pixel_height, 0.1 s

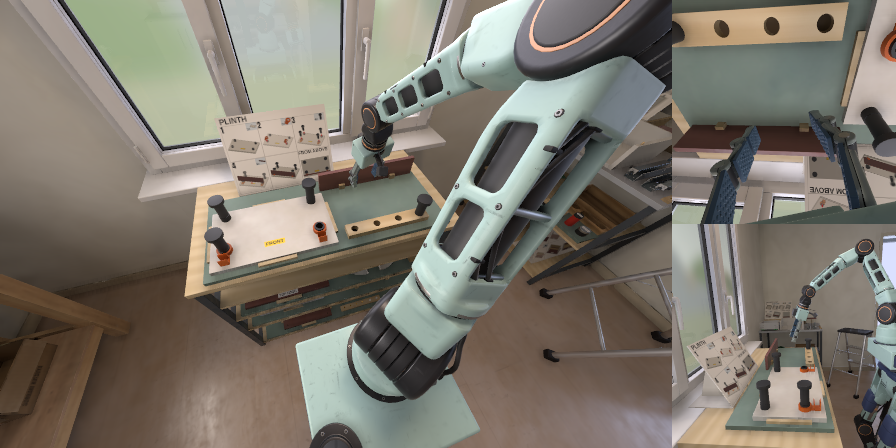R 96 492 587, -1 93 36, -87 17 -46, 71. Base. Head -17 52. Camera 676, 0 79 62, 100 0 0

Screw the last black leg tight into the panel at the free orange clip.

R377177182498484490500 B500500500
